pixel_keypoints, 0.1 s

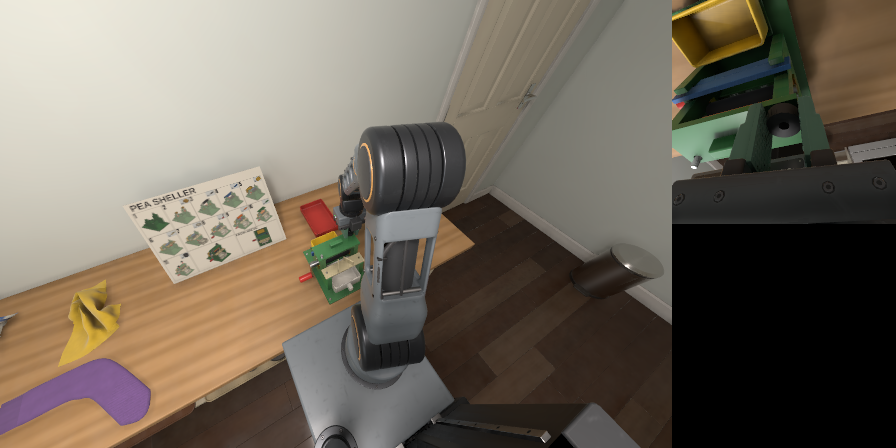R 45 21 737, 0 63 77, 94 -27 22, 27. Base. Camera 756, 0 -63 -78

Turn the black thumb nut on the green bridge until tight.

R514470499504512497521504501 B500500500
